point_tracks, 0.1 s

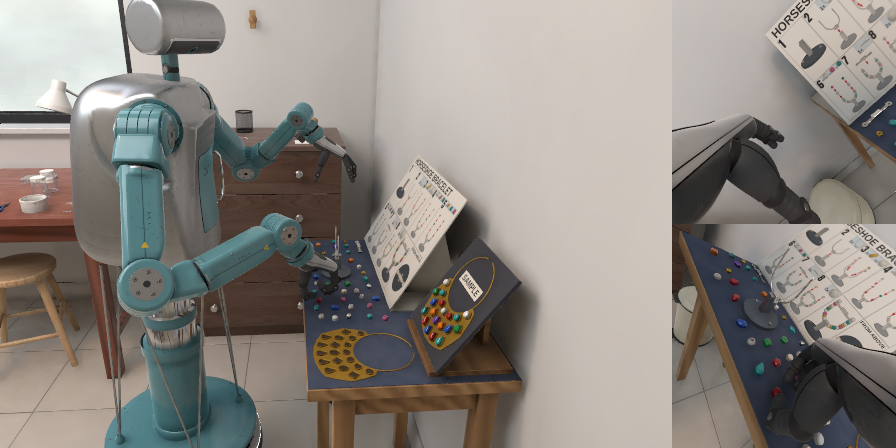R -38 174 1133, -2 93 36, 84 -18 51, 10, tips 18 29 106, 18 65 108, 6 43 74. L -6 -144 1547, -1 93 36, -100 2 -8, 96, tips 15 12 123, 21 -106 124, 4 -106 125. Base. Camera 581, 2 -93 -36
0: (319.1, 250.5, 1.090)
1: (313.2, 299.0, 1.125)
2: (324.3, 295.7, 1.141)
3: (0.018, 0.029, 0.106)
4: (0.018, 0.065, 0.108)
5: (0.006, 0.043, 0.074)
10: (333.7, 140.3, 1.504)
11: (315.0, 177.9, 1.543)
12: (351.3, 177.6, 1.552)
13: (0.015, 0.012, 0.123)
14: (0.021, -0.106, 0.124)
15: (0.004, -0.106, 0.125)
base: (0.000, 0.000, 0.000)

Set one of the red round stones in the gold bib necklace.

0: (319.1, 252.5, 1.092)
1: (313.1, 300.9, 1.127)
2: (324.3, 297.5, 1.143)
3: (0.018, 0.029, 0.107)
5: (0.006, 0.044, 0.074)
